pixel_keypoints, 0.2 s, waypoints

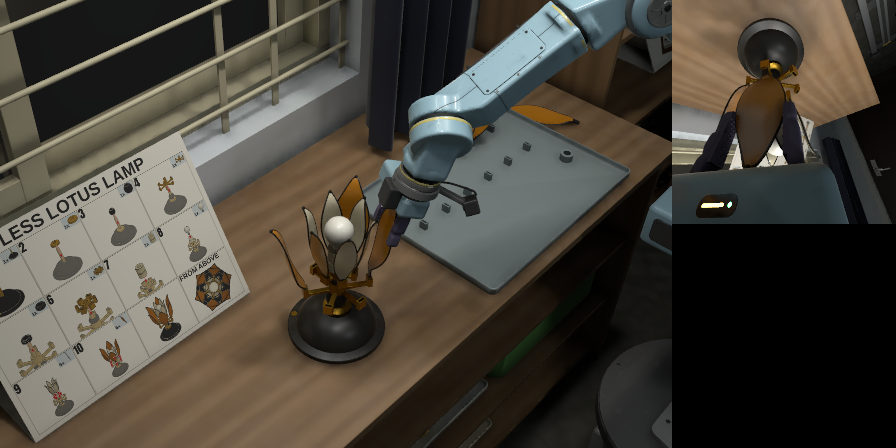R 84 18 1354, -30 77 56, 25 63 -74, 53. Base. Camera 1139, 2 -74 -67

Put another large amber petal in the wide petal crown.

R584424503549501500562542505 B500500500
